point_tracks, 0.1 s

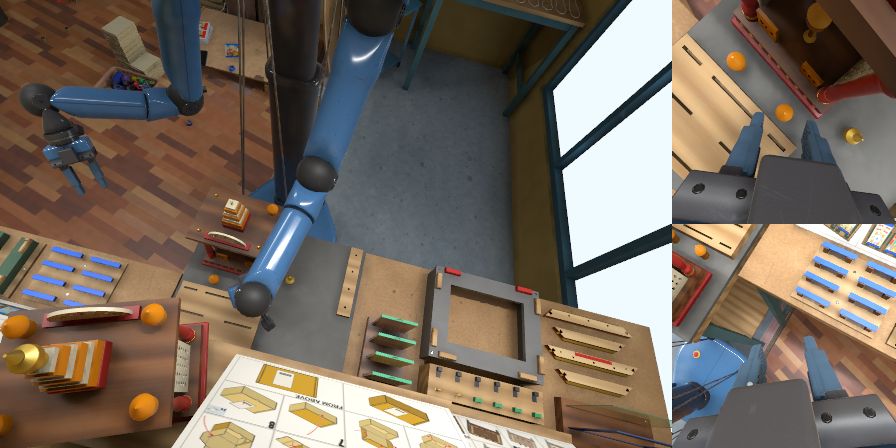R -651 -100 902, 15 84 53, -89 35 -30, 44. L -241 171 924, -30 5 95, 90 -30 30, 44. Base. Camera 1822, 13 -45 -89
0: (65.1, 142.2, 0.839)
1: (104.0, 181.7, 0.911)
2: (77.6, 189.3, 0.892)
10: (249.5, 291.4, 0.810)
11: (258.3, 281.2, 0.934)
12: (235.3, 289.6, 0.914)
base: (0.000, 0.000, 0.000)

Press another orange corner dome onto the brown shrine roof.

0: (65.1, 142.1, 0.839)
1: (104.0, 181.7, 0.911)
2: (77.6, 189.3, 0.892)
10: (247.1, 291.5, 0.835)
11: (258.9, 283.6, 0.959)
12: (236.0, 289.9, 0.943)
